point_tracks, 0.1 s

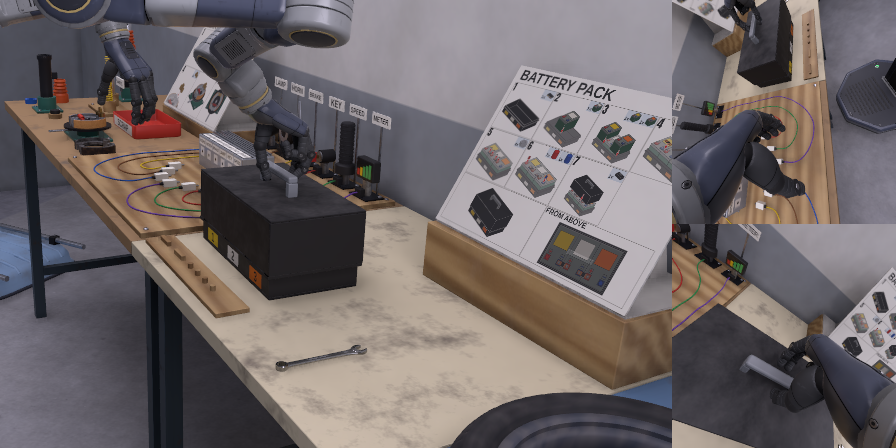R -95 -91 1382, -6 93 35, 90 -11 43, 35, tips 15 22 124, 23 71 126, 6 72 125, -10 41 66, -21 39 59. L -445 -237 1640, -28 86 43, -83 -44 35, 85, tips 15 3 124, 21 -97 125, 4 -97 125, -12 -98 122, -27 -94 107. Base. Camera 534, 6 -94 -32
0: (282.4, 102.1, 1.340)
1: (265.1, 171.7, 1.370)
2: (294.4, 169.3, 1.393)
3: (0.015, 0.022, 0.124)
4: (0.023, 0.071, 0.126)
5: (0.006, 0.072, 0.125)
6: (-0.010, 0.041, 0.066)
7: (-0.021, 0.039, 0.059)
10: (128.5, 52.4, 1.588)
11: (100.3, 98.0, 1.658)
12: (137.5, 118.0, 1.621)
13: (0.015, 0.003, 0.124)
14: (0.021, -0.097, 0.125)
15: (0.004, -0.097, 0.125)
16: (-0.012, -0.098, 0.122)
17: (-0.027, -0.094, 0.107)
base: (0.000, 0.000, 0.000)

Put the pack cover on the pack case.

0: (282.4, 94.3, 1.336)
1: (260.7, 164.7, 1.362)
2: (298.9, 161.7, 1.393)
3: (0.015, 0.010, 0.124)
4: (0.023, 0.084, 0.126)
5: (0.006, 0.084, 0.125)
7: (-0.021, 0.040, 0.059)
10: (128.4, 52.2, 1.588)
11: (100.1, 97.8, 1.658)
12: (137.6, 117.9, 1.621)
17: (-0.028, -0.097, 0.106)
